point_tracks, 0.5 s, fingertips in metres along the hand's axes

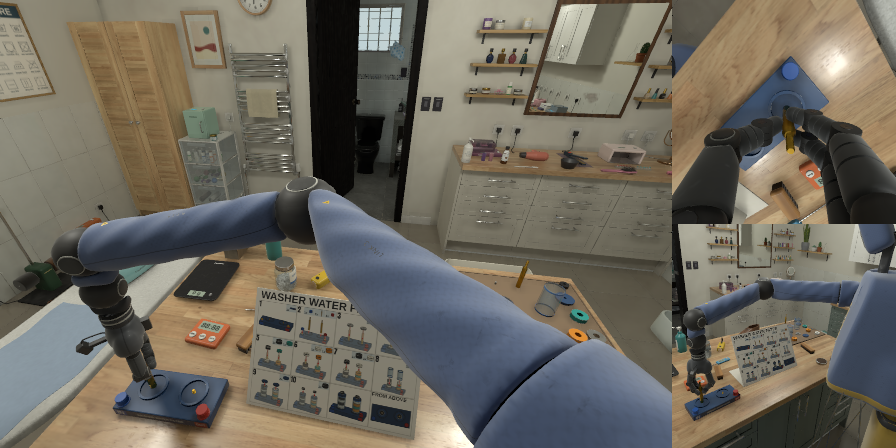R -470 357 751, -1 86 51, -58 -42 70, 1, tips 0 -12 176, 15 12 177, -15 11 177. Base. Camera 801, 0 -86 -51
0: (127.2, 335.6, 0.690)
1: (144.4, 371.6, 0.744)
2: (143.2, 365.2, 0.759)
3 thumb: (0.000, -0.012, 0.176)
4 index: (0.015, 0.012, 0.177)
5 middle: (-0.015, 0.011, 0.177)
base: (0.000, 0.000, 0.000)

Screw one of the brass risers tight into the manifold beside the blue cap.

0: (128.1, 335.1, 0.692)
1: (148.1, 371.7, 0.744)
2: (141.0, 364.3, 0.761)
3 thumb: (0.000, -0.020, 0.177)
4 index: (0.015, 0.019, 0.178)
5 middle: (-0.015, 0.018, 0.178)
